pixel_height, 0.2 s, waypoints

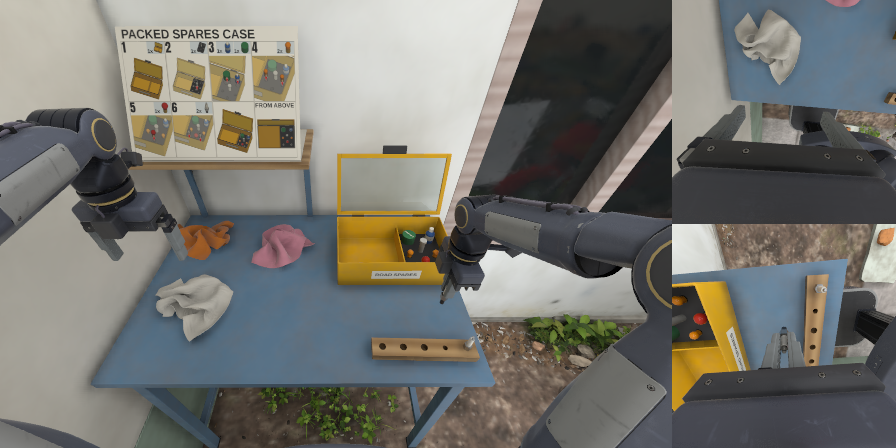R 257 545 388, 0 100 0, 1 0 -100, 9. L -344 383 355, 0 100 0, 100 0 1, 110. Base. Head 0 41. Camera 697, 0 66 75, 100 0 0

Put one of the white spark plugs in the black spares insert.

R441275158501500500497 L148251313 B500500500
